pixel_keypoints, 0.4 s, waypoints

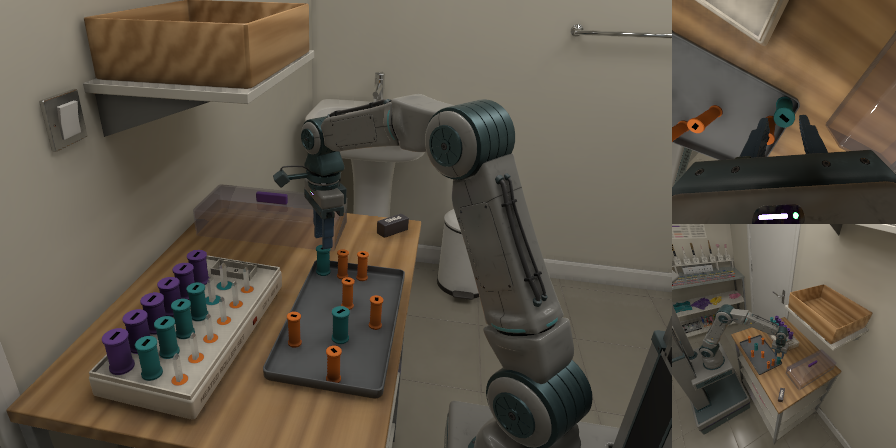R -27 28 1102, -1 89 46, -36 -44 82, 40. Base. Camera 1450, 1 -89 -46

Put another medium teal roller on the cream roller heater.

R487467517491551517482532516 B500500500
